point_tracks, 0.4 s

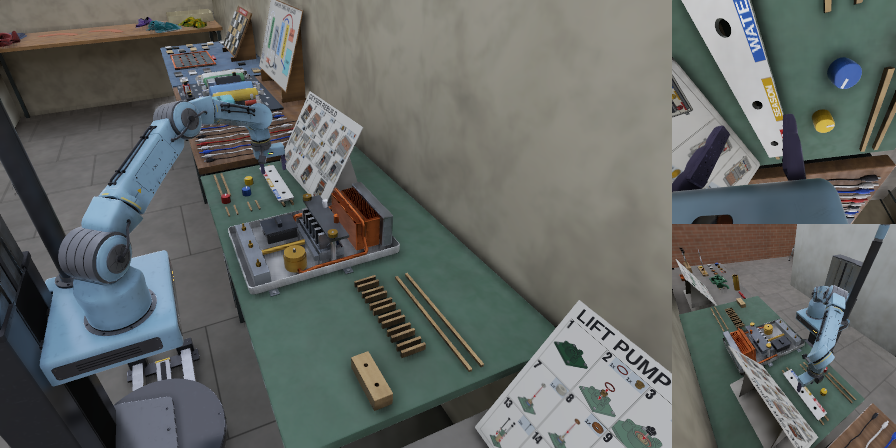R -255 -193 1527, 3 82 57, -93 24 -30, 66. Base. Camera 772, -3 -82 -57
0: (259.3, 137.7, 1.459)
1: (275.2, 166.7, 1.539)
2: (251.8, 171.5, 1.514)
base: (0.000, 0.000, 0.000)

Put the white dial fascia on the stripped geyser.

0: (259.8, 140.2, 1.466)
1: (275.7, 168.9, 1.547)
2: (252.4, 173.7, 1.522)
